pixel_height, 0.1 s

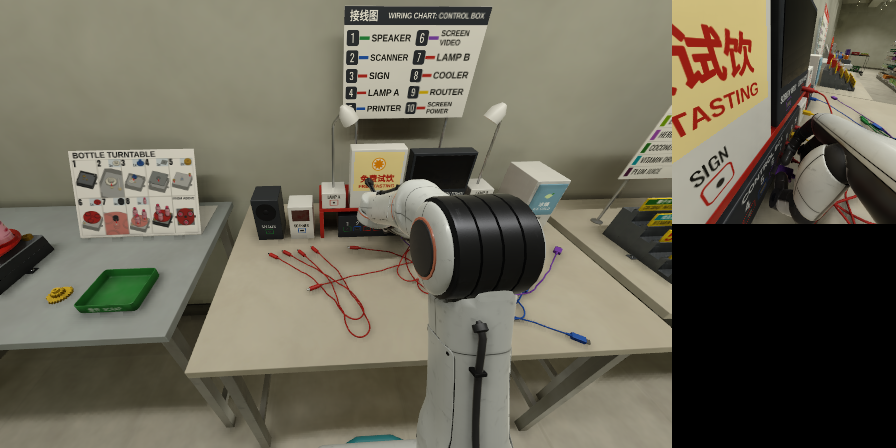R 223 576 732, -3 85 52, 99 -6 15, 5, tips 25 47 155, 27 82 158, 9 64 89, -14 61 79, -31 59 72. Base. Head -3 37. Camera 622, 0 60 80, 100 0 0

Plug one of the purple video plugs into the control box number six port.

R398230046500500500495t502518491i502483490m500500500r499501500l501500500 B500500500
